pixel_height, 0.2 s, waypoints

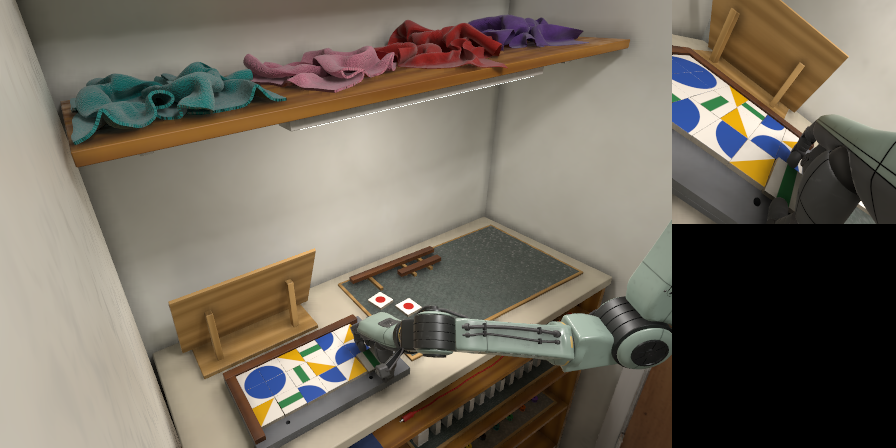R 33 743 705, -12 98 17, -51 -21 83, 27, tips 22 24 129, 22 88 130, 8 54 76, -14 51 68. Camera 769, -3 48 88, 100 6 0

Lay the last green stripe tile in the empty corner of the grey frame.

R370360027500500500497t500501500i500500500m500500500r500500499
